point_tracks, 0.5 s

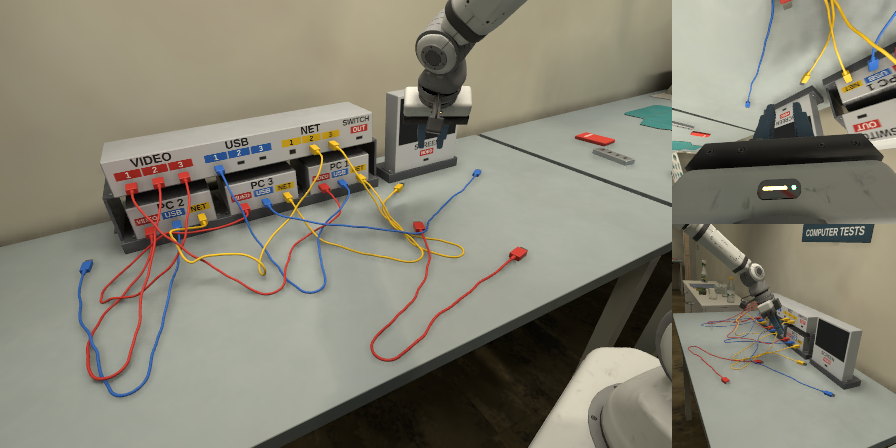R 188 -165 727, 13 44 89, -98 -5 17, 25. Camera 412, -5 -85 -53
0: (436.8, 94.5, 0.621)
1: (441.3, 140.2, 0.723)
2: (418.1, 140.0, 0.731)

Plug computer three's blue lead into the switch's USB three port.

0: (476.1, 95.4, 0.683)
1: (482.8, 138.2, 0.778)
2: (460.8, 136.5, 0.794)
